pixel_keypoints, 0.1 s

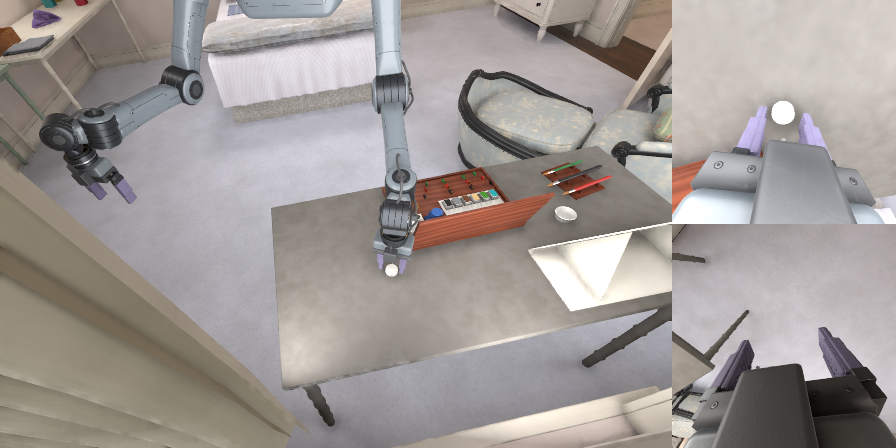R -629 -81 900, 9 65 75, -97 -12 22, 94. L 156 115 882, 9 65 75, -94 -20 28, 47. Base. Camera 789, -9 -65 -75

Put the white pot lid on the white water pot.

R252407500 L557524513543560511566568511 B500500500
